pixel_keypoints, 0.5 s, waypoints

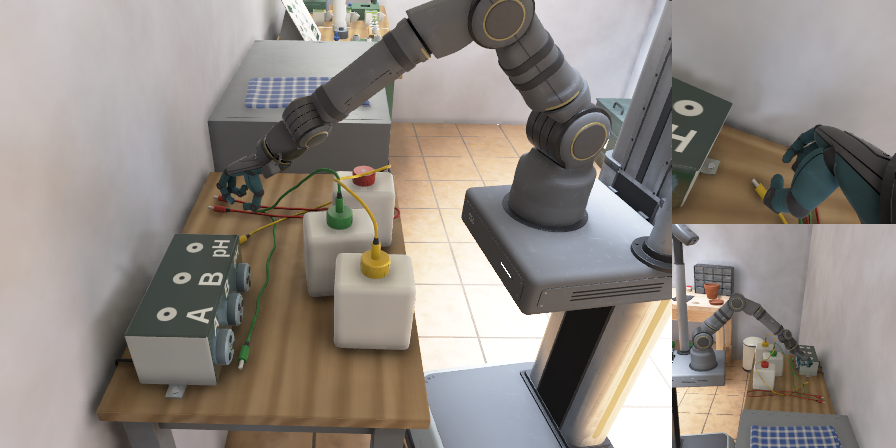R -174 -30 905, -16 87 47, -87 -35 35, 10, tips 15 23 91, 15 56 92, 5 37 62. Base. Camera 591, 1 -82 -57

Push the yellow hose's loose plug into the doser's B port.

R419395607420491565407484574t500500500i499500500m500500500 B500500500
